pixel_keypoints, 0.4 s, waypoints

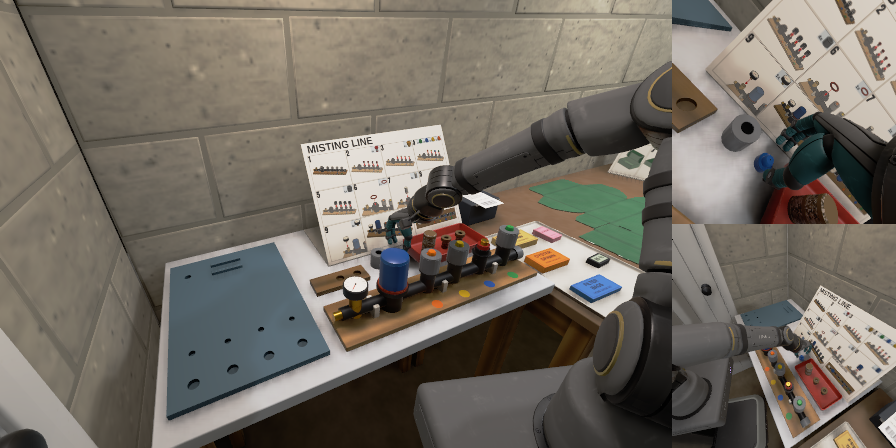R 152 50 746, 3 87 50, -42 -44 79, 36, tips 12 15 104, 20 63 105, 5 64 105. Camera 1283, -3 -87 -50

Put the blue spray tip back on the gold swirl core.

R564477517568552513554532519t500500500i500500500m500500500
